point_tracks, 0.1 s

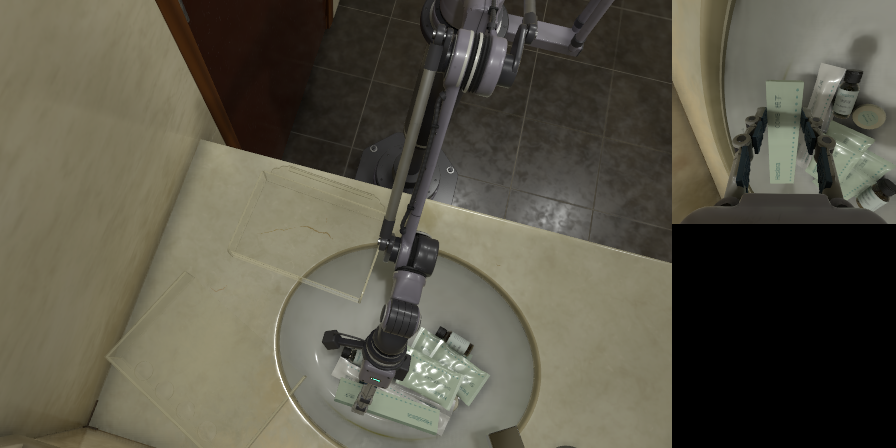R 50 304 902, -19 70 69, 26 -64 72, 44. Camera 1712, 0 -28 -96
0: (379.3, 357.7, 0.818)
1: (358.4, 407.6, 0.879)
2: (366.2, 376.1, 0.925)

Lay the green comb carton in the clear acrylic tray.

0: (381.9, 351.4, 0.795)
1: (360.7, 401.2, 0.858)
2: (367.7, 372.9, 0.899)
